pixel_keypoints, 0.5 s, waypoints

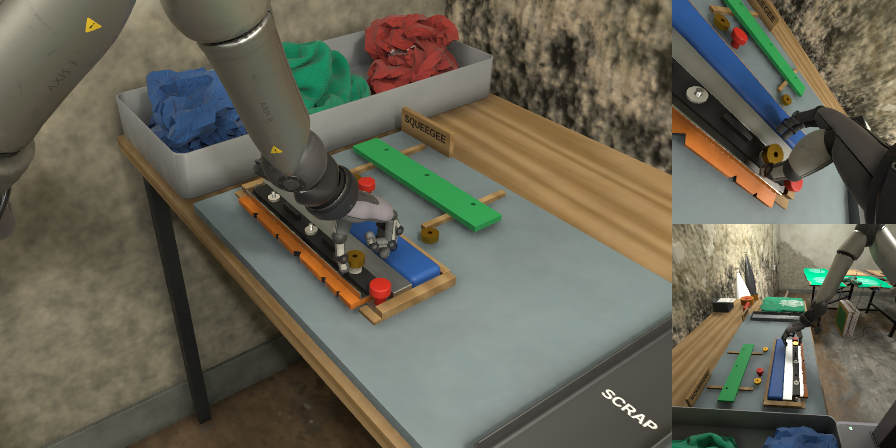R 37 39 866, 3 82 57, 85 -32 42, 46, tips 10 7 105, 20 66 106, 6 65 105, -8 34 55. Base. Camera 582, -3 -82 -57

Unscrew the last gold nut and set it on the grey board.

R525424498510555502541535494t502510499i500501500m500500500r500500499 B500500500
